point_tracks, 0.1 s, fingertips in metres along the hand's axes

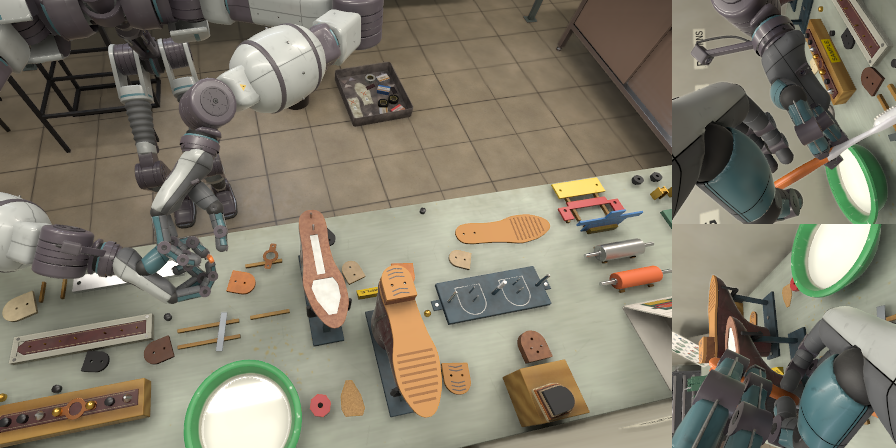R -237 64 773, 86 -41 29, 38 91 17, 0, tips 25 42 133, 27 70 135, 9 55 78. L -231 45 717, 44 89 12, 84 -46 29, 30, tips 22 -32 153, 30 -83 155, 6 -83 154. Base. Camera 909, 3 -51 -86
0: (149.0, 284.7, 0.738)
1: (209.2, 251.5, 0.771)
2: (213.8, 261.0, 0.775)
3 thumb: (0.025, 0.042, 0.133)
4 index: (0.027, 0.070, 0.135)
5 middle: (0.009, 0.055, 0.078)
10: (172.2, 187.8, 0.703)
11: (218.2, 241.9, 0.725)
12: (192.0, 255.2, 0.710)
13 thumb: (0.022, -0.032, 0.153)
14 index: (0.030, -0.083, 0.155)
15 middle: (0.006, -0.083, 0.154)
base: (0.000, 0.000, 0.000)

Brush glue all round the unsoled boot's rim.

0: (149.3, 284.8, 0.739)
1: (209.4, 251.7, 0.772)
2: (213.9, 261.0, 0.775)
3 thumb: (0.026, 0.045, 0.132)
4 index: (0.028, 0.067, 0.133)
10: (174.8, 193.8, 0.703)
11: (221.5, 247.0, 0.726)
12: (195.4, 260.9, 0.712)
